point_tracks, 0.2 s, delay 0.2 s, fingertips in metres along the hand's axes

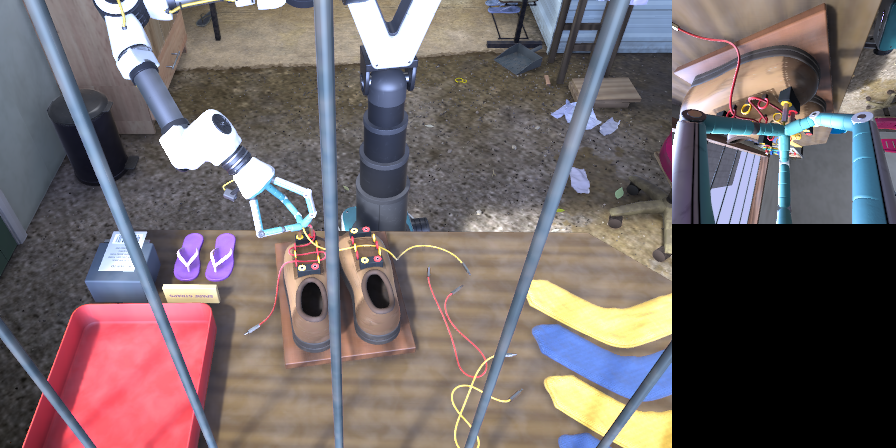R -54 21 1258, 66 68 31, 58 -73 35, 0, tips 0 -4 166, 5 3 166, -4 3 168. Base. Camera 1835, -2 -69 -72
0: (269.8, 193.4, 1.220)
1: (306.6, 236.3, 1.254)
2: (312.2, 229.3, 1.261)
3 thumb: (0.000, -0.004, 0.166)
4 index: (0.005, 0.003, 0.166)
5 middle: (-0.004, 0.003, 0.168)
base: (0.000, 0.000, 0.000)

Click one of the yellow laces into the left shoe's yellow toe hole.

0: (270.1, 193.4, 1.220)
1: (306.8, 236.2, 1.254)
2: (312.4, 229.2, 1.261)
3 thumb: (0.000, -0.011, 0.166)
4 index: (0.009, 0.005, 0.165)
5 middle: (-0.008, 0.005, 0.166)
